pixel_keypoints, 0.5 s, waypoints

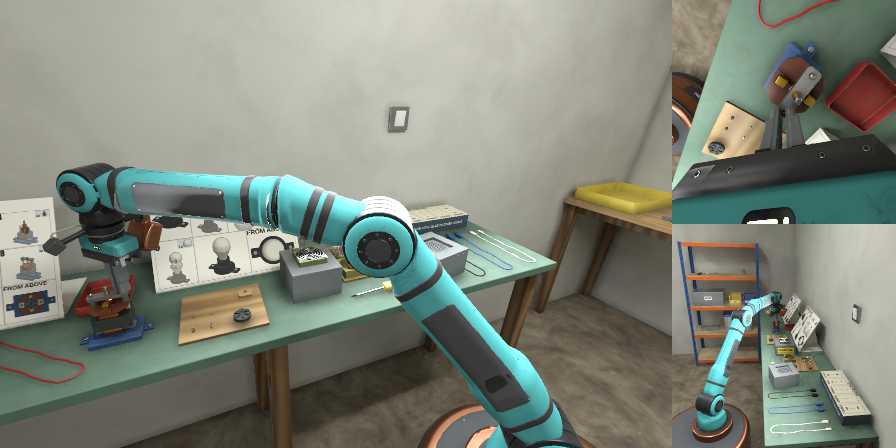R -470 136 678, -3 92 39, -94 -15 30, 7. Camera 521, 2 -92 -39

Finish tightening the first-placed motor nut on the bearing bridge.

R272516502289593501284589501
